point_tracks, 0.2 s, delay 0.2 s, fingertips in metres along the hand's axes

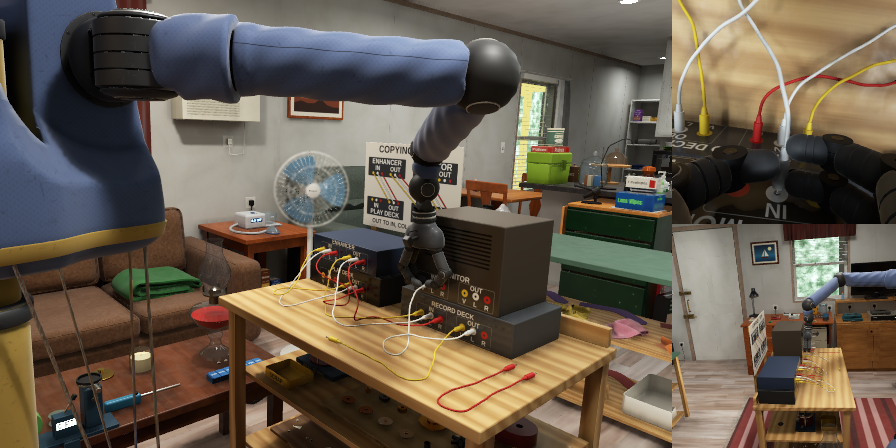R 233 164 1373, 5 97 23, -69 -14 71, 4, tips 0 -15 158, 15 11 159, -15 12 160. Base. Camera 1319, 3 -98 -18
0: (423.4, 241.6, 1.345)
1: (427.4, 286.7, 1.365)
2: (420.1, 284.7, 1.382)
3 thumb: (0.000, -0.015, 0.158)
4 index: (0.015, 0.011, 0.159)
5 middle: (-0.015, 0.012, 0.160)
base: (0.000, 0.000, 0.000)

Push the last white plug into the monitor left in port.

0: (421.0, 244.9, 1.339)
1: (427.5, 290.1, 1.358)
2: (417.1, 287.0, 1.383)
3 thumb: (0.000, -0.019, 0.159)
4 index: (0.015, 0.016, 0.160)
5 middle: (-0.015, 0.018, 0.160)
